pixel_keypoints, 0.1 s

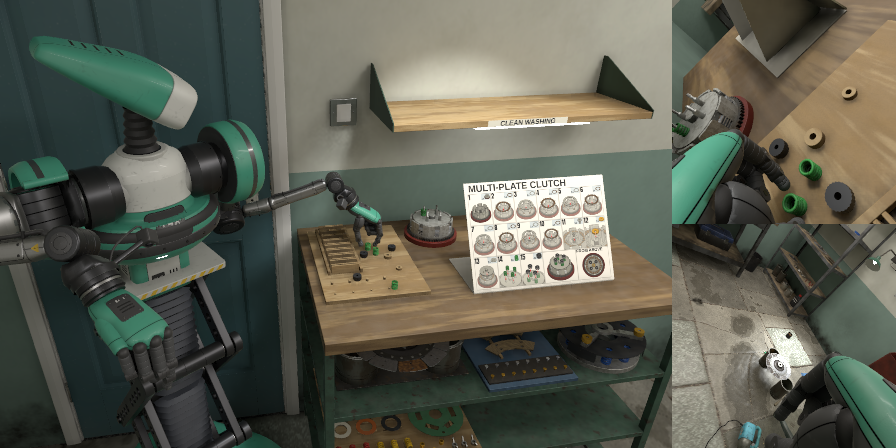R -251 218 740, 10 93 36, 80 14 -58, 5, tips 15 32 125, 16 61 126, 7 43 74, -10 40 66, -21 39 59. L 99 58 1607, 0 90 44, -100 1 -2, 15, tips 15 -25 124, 15 -68 125, 6 -43 74, -10 -40 66, -22 -39 59. Base. Camera 801, 0 -90 -44

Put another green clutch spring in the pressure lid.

R304617500318723502330732498t500500500i501500500m500500500r500500500l500500500 L532474500527526500536526500t500494500i500504500m500500500r500500499l500499500 B500500500
